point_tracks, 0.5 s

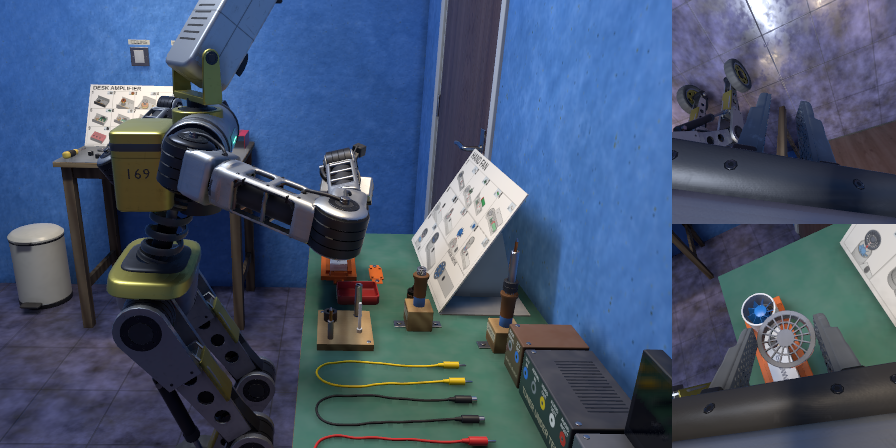R 37 -38 1340, 13 39 91, 98 9 -18, 57. L -495 -150 1753, -2 94 33, 58 -26 77, 27. Base. Camera 570, 2 -94 -33
0: (344.9, 183.7, 1.231)
1: (334.9, 205.7, 1.347)
2: (367.0, 208.4, 1.333)
10: (171.2, 135.5, 1.713)
11: (180.1, 172.8, 1.771)
12: (168.1, 175.7, 1.734)
base: (0.000, 0.000, 0.000)

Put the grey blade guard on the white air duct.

0: (338.0, 197.6, 1.324)
1: (324.1, 217.3, 1.436)
2: (352.9, 218.2, 1.434)
10: (171.2, 135.5, 1.713)
11: (180.2, 172.8, 1.771)
12: (168.1, 175.7, 1.734)
